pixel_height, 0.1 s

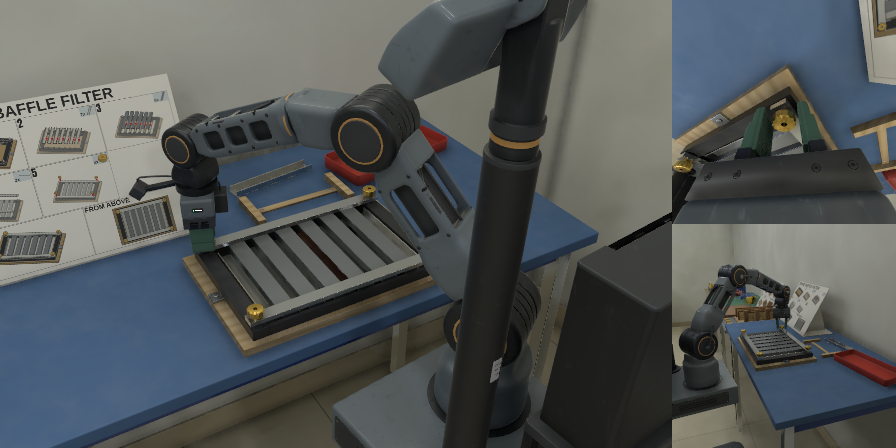R -224 716 1023, 1 100 0, -14 0 99, 33. Base. Camera 766, 1 56 83, 100 -1 0

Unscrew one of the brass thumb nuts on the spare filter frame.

R202237049500556500500 B500500500
